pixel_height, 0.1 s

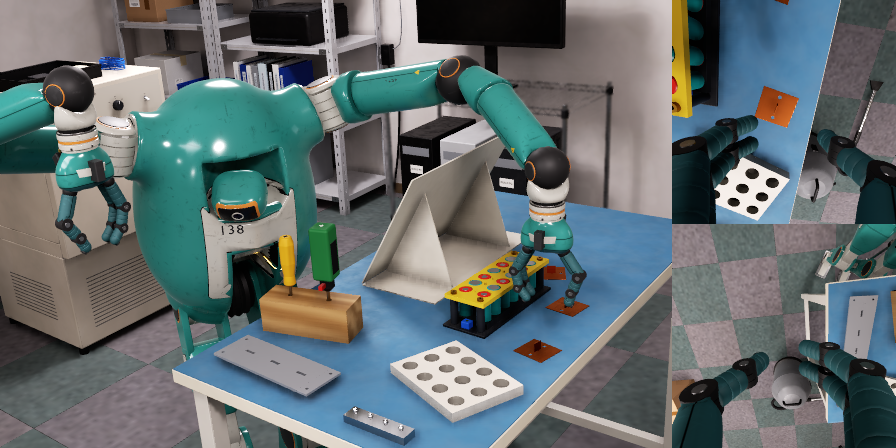R -412 460 1232, 0 100 0, 67 0 74, 28, tips 0 -23 146, 12 22 147, -12 22 147. L 317 678 1360, 0 100 0, 83 0 -56, 57, tips 0 42 145, 12 -33 147, -12 -33 147. Base. Camera 793, -3 35 93, 100 8 0

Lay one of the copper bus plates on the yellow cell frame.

R097237333500500500499t500501500i500500500m500500500 L543293115500481500478t500488500i500512500m500512500
